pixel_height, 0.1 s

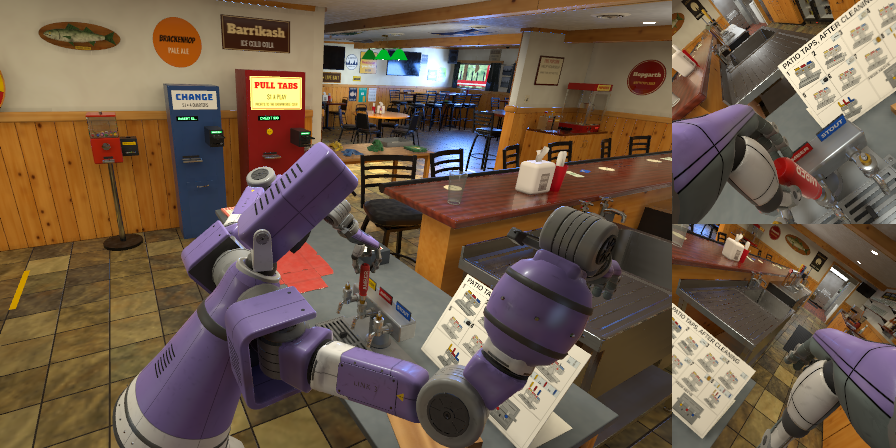R 427 359 566, 15 97 16, 79 -22 58, 96, tips 15 -12 123, 21 106 124, 4 106 125, -12 107 122. L 117 575 1057, -1 100 -1, -93 -1 -37, 33, tips 15 -22 124, 24 -70 125, 6 -70 125, -10 -41 66. Base. Camera 881, 2 38 93, 100 -4 0

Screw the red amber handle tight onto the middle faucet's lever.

R573302522 L364268306500439500499t500500500i500501500m500500500r500500500 B500500500
